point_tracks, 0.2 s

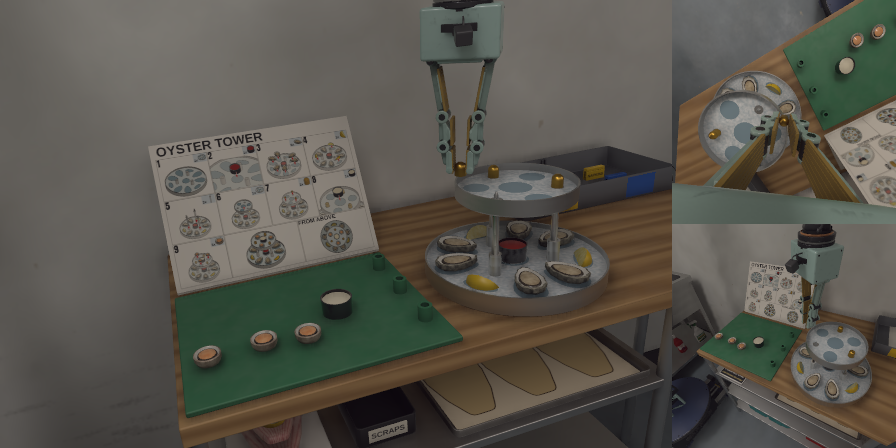R 209 -111 920, 8 92 39, -94 -6 33, 19. Base. Camera 505, -9 -92 -38
0: (460.6, 84.3, 0.873)
1: (471.4, 157.2, 0.913)
2: (448.1, 156.7, 0.926)
base: (0.000, 0.000, 0.000)

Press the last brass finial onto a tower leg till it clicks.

0: (487.5, 84.1, 0.857)
1: (492.7, 158.3, 0.899)
2: (480.4, 157.8, 0.907)
